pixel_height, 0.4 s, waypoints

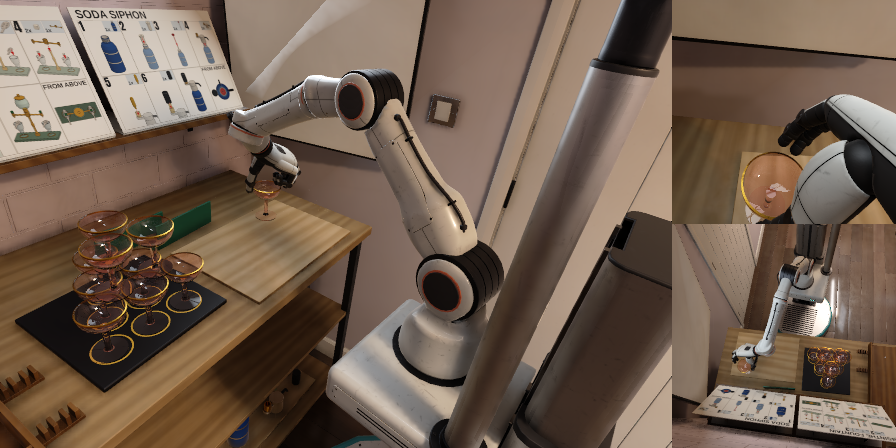R -151 570 1202, -23 93 29, 79 0 62, 103, tips 21 4 177, 34 129 178, 9 128 178, -14 58 93, -31 56 85. Base. Camera 699, 6 50 87, 99 -11 0

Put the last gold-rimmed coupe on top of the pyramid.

R267187116500500501485t500507500i500491500m500492500r500500499l501500499 B500500500
